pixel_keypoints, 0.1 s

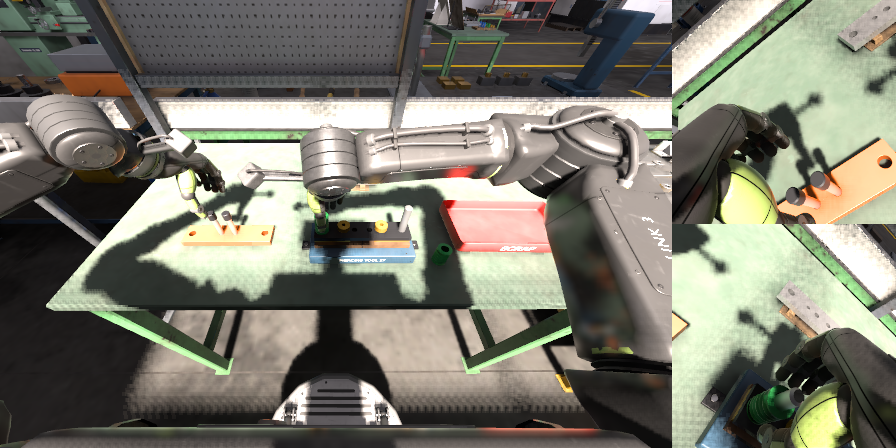R -32 -17 477, 0 67 74, -8 -74 67, 44, tips 15 17 124, 21 76 126, 4 76 125, -12 77 122, -28 79 110. L -267 -53 478, 7 67 74, -5 74 -67, 66, tips 15 -6 124, 21 -87 126, 4 -87 125, -12 -88 122, -28 -89 109. Base. Head 0 48. Camera 448, 0 -67 -74

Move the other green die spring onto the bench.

R481422517485510510484475518t500500500i500500500m500500500r500500500l500500500 L342384499t500500500i500500500m500500500r500500500l500500500 B500500500 E500499
